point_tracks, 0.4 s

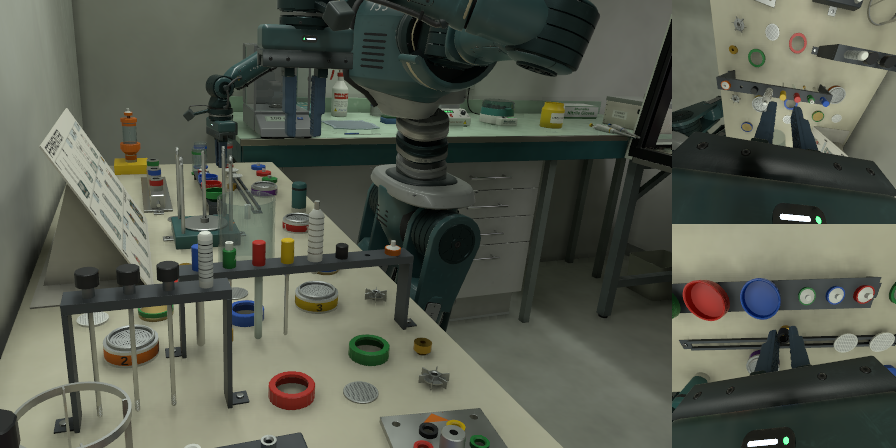R -324 -174 1615, -5 95 32, -51 -30 81, 15. L -42 -125 731, -4 95 31, -96 4 -26, 22. Base. Camera 449, 5 -95 -32
0: (219.4, 118.6, 1.577)
1: (222.4, 162.7, 1.601)
2: (218.1, 160.0, 1.629)
10: (304.6, 26.0, 0.694)
11: (286.0, 125.3, 0.726)
12: (317.9, 125.4, 0.736)
base: (0.000, 0.000, 0.000)

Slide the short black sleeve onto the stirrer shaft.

0: (215.3, 108.2, 1.478)
1: (220.3, 155.1, 1.506)
2: (212.8, 153.2, 1.525)
10: (304.5, 26.1, 0.694)
11: (285.9, 125.3, 0.726)
12: (317.8, 125.5, 0.736)
